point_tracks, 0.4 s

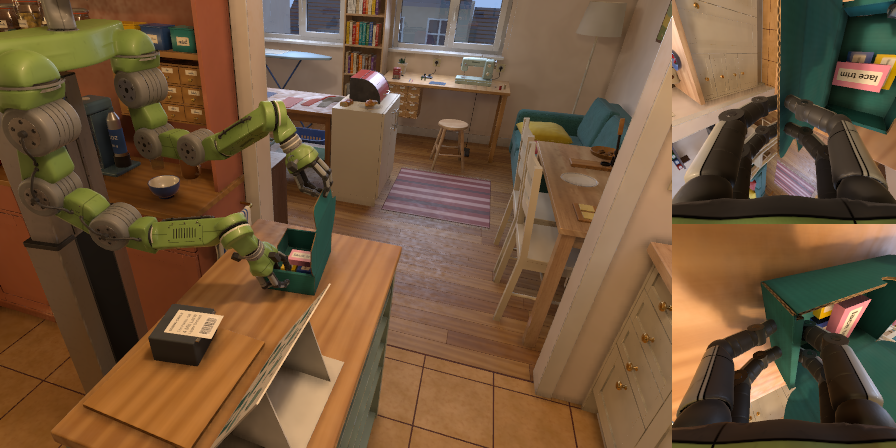R -157 154 1221, 36 54 76, 18 -84 52, 4, tips 18 -14 145, 18 7 146, -18 12 147, -18 -10 146. L -36 -93 1218, 53 78 33, -82 39 42, 0, tips 19 7 145, 18 -7 146, -18 -7 146, -18 8 146. Base. Camera 808, 3 -86 -51
0: (259.7, 256.4, 1.131)
1: (279.5, 280.5, 1.215)
2: (281.5, 272.8, 1.228)
3: (0.018, -0.014, 0.145)
4: (0.018, 0.007, 0.146)
5: (-0.018, 0.012, 0.147)
6: (-0.018, -0.010, 0.146)
10: (299.0, 156.0, 1.178)
11: (319.7, 192.2, 1.223)
12: (325.3, 189.2, 1.214)
13: (0.019, 0.007, 0.145)
14: (0.018, -0.007, 0.146)
15: (-0.018, -0.007, 0.146)
16: (-0.018, 0.008, 0.146)
base: (0.000, 0.000, 0.000)

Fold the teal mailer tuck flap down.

0: (259.0, 257.6, 1.131)
1: (279.0, 280.5, 1.218)
2: (280.8, 274.2, 1.228)
3: (0.018, 0.012, 0.131)
4: (0.018, -0.032, 0.116)
5: (-0.018, -0.032, 0.116)
6: (-0.018, 0.030, 0.117)
10: (284.8, 160.3, 1.193)
11: (309.1, 194.3, 1.233)
12: (314.3, 190.9, 1.224)
13: (0.019, -0.021, 0.128)
14: (0.018, 0.033, 0.117)
15: (-0.018, 0.032, 0.117)
16: (-0.018, -0.031, 0.117)
